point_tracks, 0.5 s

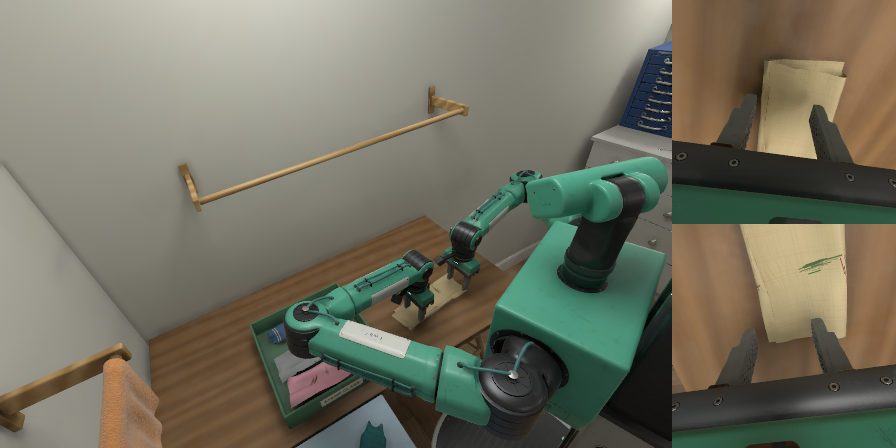R 418 197 1152, 10 78 62, -54 -48 69, 53. L 252 278 1077, 11 77 63, -54 -48 69, 53. Base. Camera 1730, -13 -79 -60
0: (461.2, 255.1, 1.077)
1: (465.0, 286.6, 1.126)
2: (448.2, 273.9, 1.177)
10: (414.7, 285.0, 1.001)
11: (405.5, 302.1, 1.102)
12: (421.4, 317.1, 1.052)
base: (0.000, 0.000, 0.000)

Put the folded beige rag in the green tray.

0: (460.7, 258.2, 1.087)
1: (464.5, 289.3, 1.136)
2: (447.9, 276.7, 1.187)
10: (415.0, 288.7, 1.009)
11: (405.8, 305.4, 1.109)
12: (421.6, 320.4, 1.059)
